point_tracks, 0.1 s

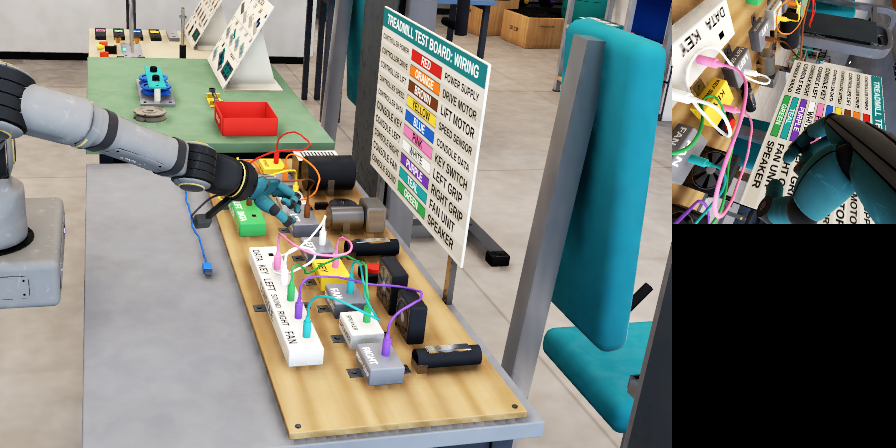R -61 -11 1463, 76 62 18, 18 -46 87, 13, tips 14 22 91, 14 57 91, 5 37 63. Base. Camera 1542, 7 -92 -38
0: (242.1, 170.6, 1.442)
1: (296.2, 220.8, 1.449)
2: (300.4, 211.9, 1.477)
3: (0.014, 0.022, 0.091)
4: (0.014, 0.057, 0.091)
5: (0.005, 0.037, 0.063)
base: (0.000, 0.000, 0.000)

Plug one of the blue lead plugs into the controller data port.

0: (241.9, 169.5, 1.446)
1: (295.3, 220.1, 1.453)
2: (299.8, 211.2, 1.481)
3: (0.014, 0.021, 0.091)
